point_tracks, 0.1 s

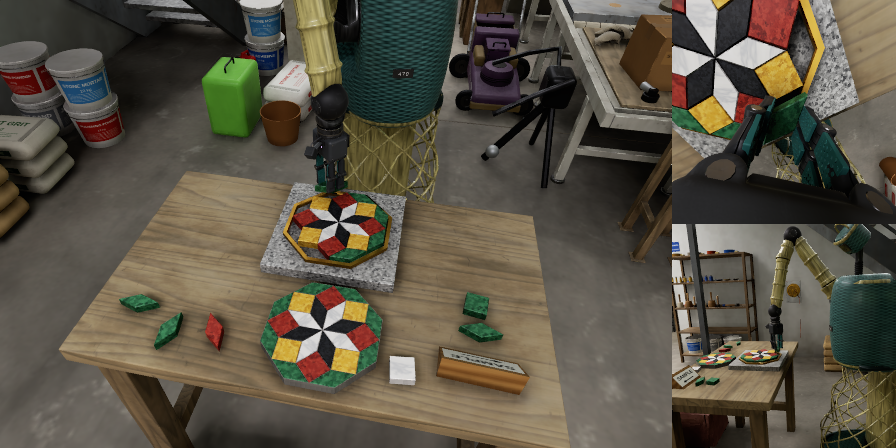R -15 -117 1214, 0 72 70, -56 -58 59, 34. Base. Camera 852, 1 -72 -69
0: (329.1, 140.5, 1.131)
1: (335.1, 184.0, 1.198)
2: (323.9, 173.4, 1.230)
base: (0.000, 0.000, 0.000)

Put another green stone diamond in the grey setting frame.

0: (328.6, 141.6, 1.133)
1: (333.6, 184.0, 1.203)
2: (324.4, 175.3, 1.229)
